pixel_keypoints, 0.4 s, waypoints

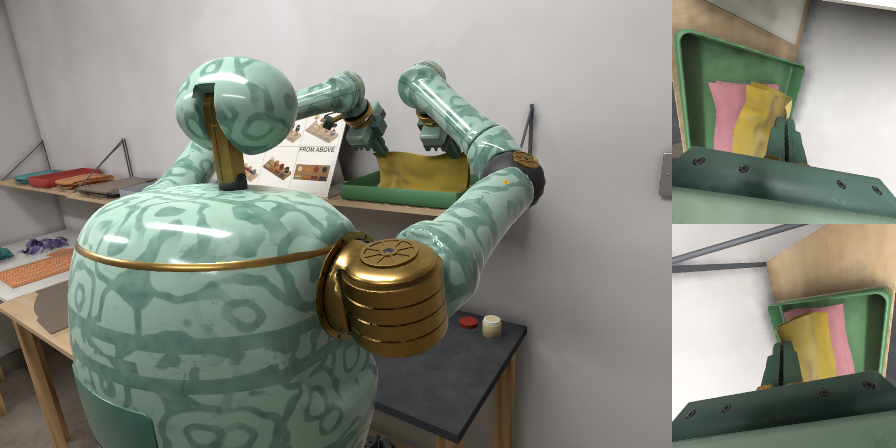R 266 -162 995, 49 50 71, -39 86 -33, 2. L 116 -182 1109, 48 50 72, 38 -86 34, 2. Base. Camera 613, -9 -95 -28

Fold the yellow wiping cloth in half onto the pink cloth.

R603352516621398514619407516 L529355515550397512548404515 B500500500
